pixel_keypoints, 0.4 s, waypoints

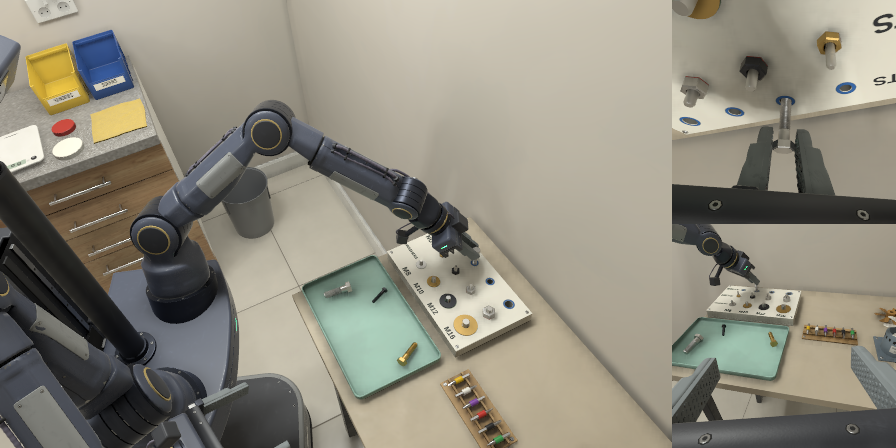R -114 293 777, 79 -25 56, 60 51 -62, 110. L 309 59 1172, 72 50 47, 10 -75 65, 18. Base. Camera 1023, -11 -66 -75

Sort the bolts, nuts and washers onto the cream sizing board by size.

R348848500 L601503506634537501634547511 B500500500
